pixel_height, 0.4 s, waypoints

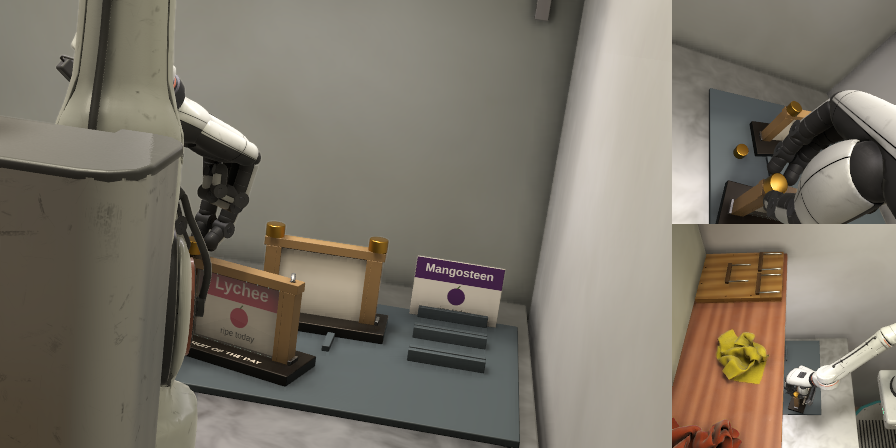R -129 410 1335, 5 100 4, 66 -6 75, 17, tips 21 48 176, 34 87 178, 9 85 177, -15 61 79, -31 59 72. Base. Camera 563, 3 27 96, 99 -12 0

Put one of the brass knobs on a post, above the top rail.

R192236150498585500485t501514496i498493498m500493498r500501500l501500500 B500500500
